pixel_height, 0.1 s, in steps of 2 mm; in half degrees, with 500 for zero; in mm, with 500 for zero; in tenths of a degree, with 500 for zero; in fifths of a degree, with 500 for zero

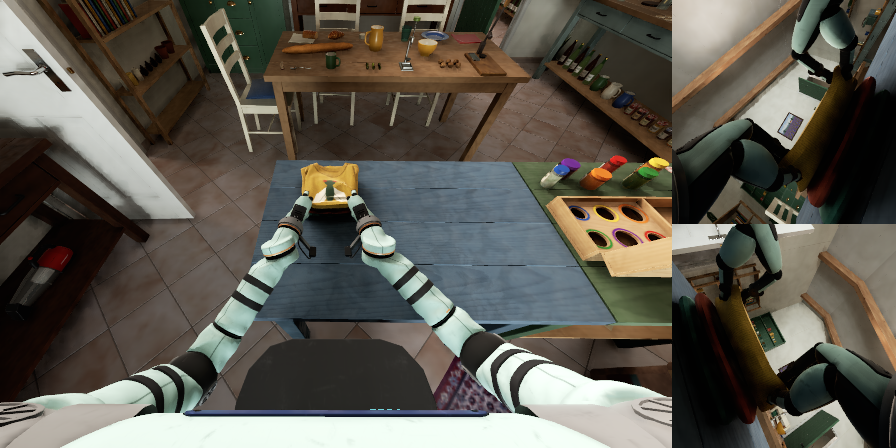R 54 520 448, 1 61 79, -40 -73 56, 2, tips 13 29 104, 19 43 106, 3 44 106. L -85 520 445, 1 61 79, -35 74 -57, 2, tips 13 -28 105, 18 -43 106, 3 -43 107. Base. Head 0 50. Camera 1394, 0 82 57, 100 0 0

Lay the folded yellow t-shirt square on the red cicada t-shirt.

R353201434501500500498t505537479i495471483m502484490 L307202434502500500498t505461478i496528484m501516490 B500500500 E500500
